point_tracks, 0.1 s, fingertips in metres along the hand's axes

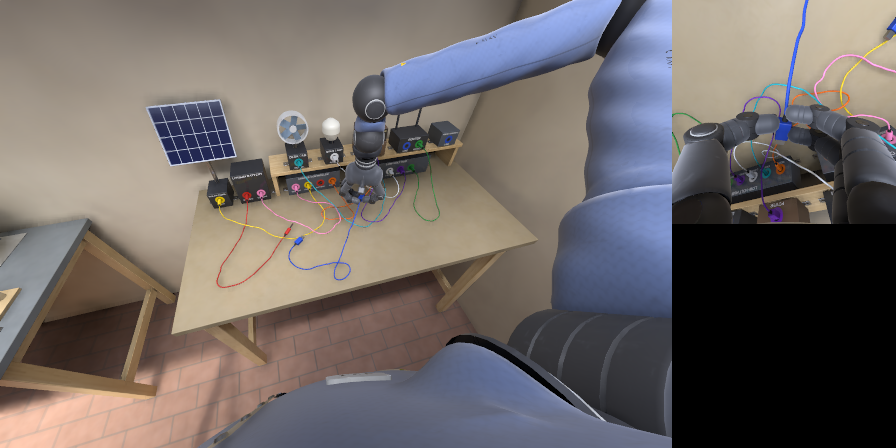R 87 -84 792, 2 51 86, -97 -20 13, 8, tips 0 -17 160, 15 11 159, -15 16 161. Base. Head -15 49. Camera 1546, 0 -65 -76
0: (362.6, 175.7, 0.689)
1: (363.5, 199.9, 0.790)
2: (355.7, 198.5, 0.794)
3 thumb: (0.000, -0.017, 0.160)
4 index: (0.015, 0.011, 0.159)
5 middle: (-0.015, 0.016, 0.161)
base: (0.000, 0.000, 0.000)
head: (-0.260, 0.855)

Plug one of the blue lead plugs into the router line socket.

0: (379.0, 168.3, 0.708)
1: (376.5, 192.1, 0.811)
2: (370.9, 191.7, 0.812)
3 thumb: (0.000, 0.010, 0.139)
4 index: (0.015, -0.007, 0.148)
5 middle: (-0.015, -0.009, 0.147)
